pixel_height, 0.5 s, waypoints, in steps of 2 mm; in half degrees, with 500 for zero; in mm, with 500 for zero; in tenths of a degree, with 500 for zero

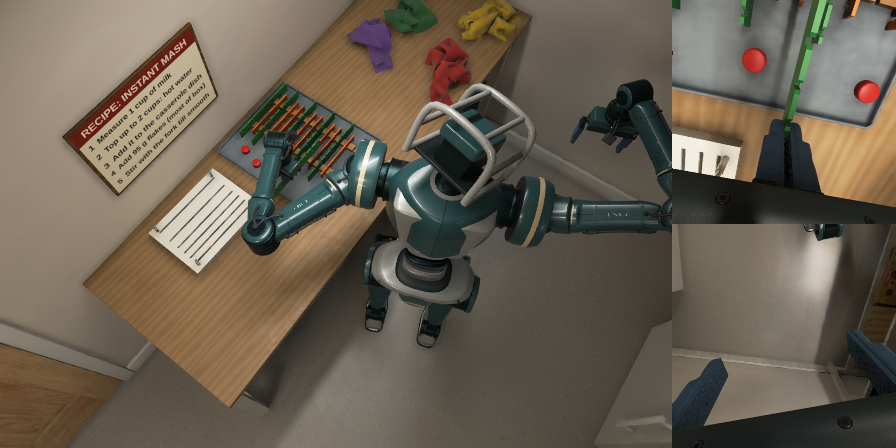R 672 1218 769, 0 100 0, -96 0 27, 110. L -208 1459 808, 1 100 -1, 80 -1 -60, 3. Base. Camera 2379, -3 91 40, 100 3 0

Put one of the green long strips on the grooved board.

R595142580 L269193460499501501497 B500500500
